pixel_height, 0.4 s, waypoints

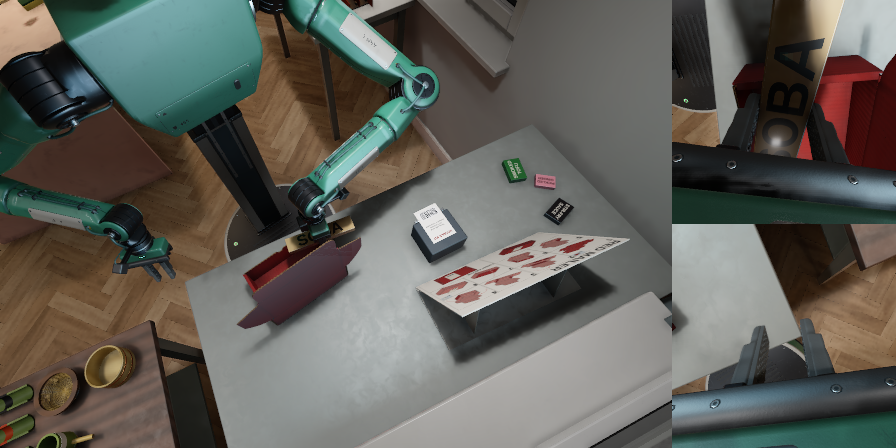R -575 902 309, 7 94 -34, -98 1 -18, 31. L -139 914 422, 0 100 0, 35 1 -94, 44. Base. Camera 1049, -9 89 44, 99 10 0

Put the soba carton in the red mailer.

R164274146 L282256115500470500498 B500500500
